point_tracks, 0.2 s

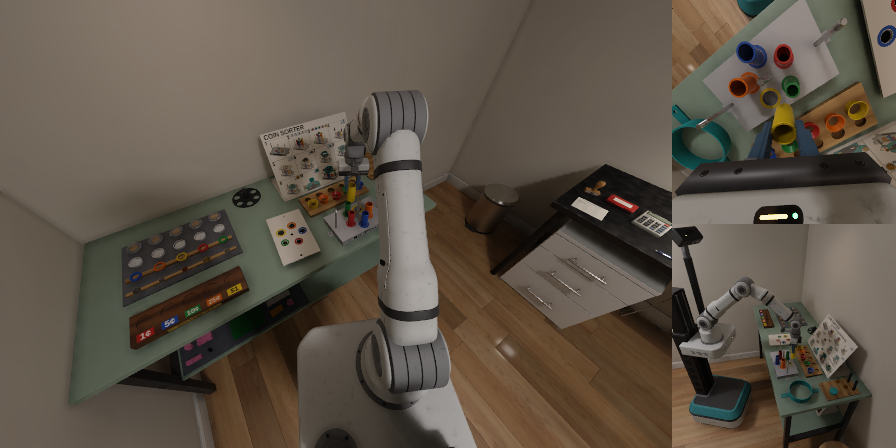R 64 -152 908, 0 64 77, -100 5 -4, 32. Base. Camera 748, 0 -64 -77
0: (352.7, 160.4, 0.816)
1: (357.2, 185.4, 0.909)
2: (344.5, 185.9, 0.907)
base: (0.000, 0.000, 0.000)

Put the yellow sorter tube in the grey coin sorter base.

0: (359.8, 166.1, 0.817)
1: (363.2, 190.6, 0.910)
2: (351.3, 190.7, 0.909)
